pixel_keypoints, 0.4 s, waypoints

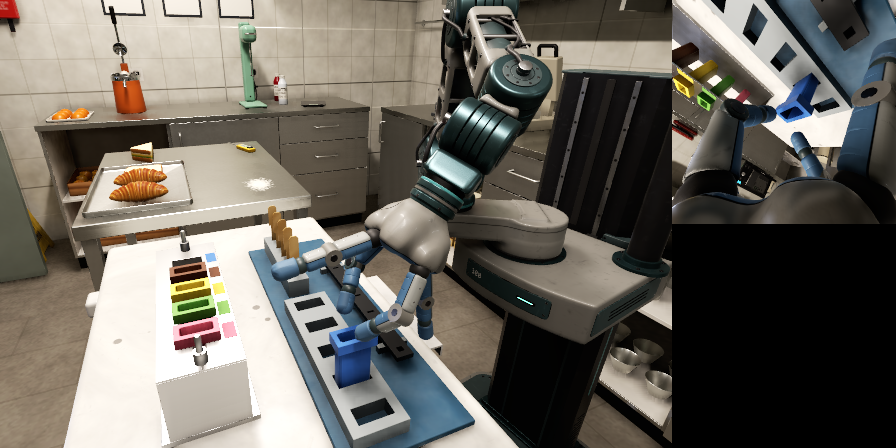R 26 114 502, -54 83 13, 38 38 -84, 35, tips 0 -27 157, 124 0 138, 0 27 157, -124 0 138. Base. Camera 1297, 0 -91 -41

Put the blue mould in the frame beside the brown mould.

R570543519510641514527676523t500500500i500500501m500499500r500500500 B500500500
